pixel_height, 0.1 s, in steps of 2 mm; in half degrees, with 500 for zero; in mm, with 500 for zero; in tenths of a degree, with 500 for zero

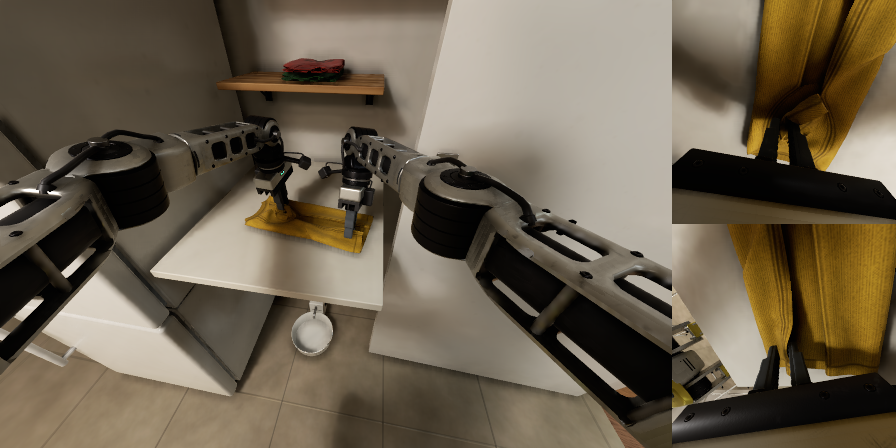R 34 375 415, -9 95 -31, 28 32 91, 14. L -152 367 527, 4 99 13, -29 14 -95, 14. Base. Camera 1266, 0 65 76, 100 0 0

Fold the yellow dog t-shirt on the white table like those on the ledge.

R349229445505500499509 L283201449500500500512 B500500500
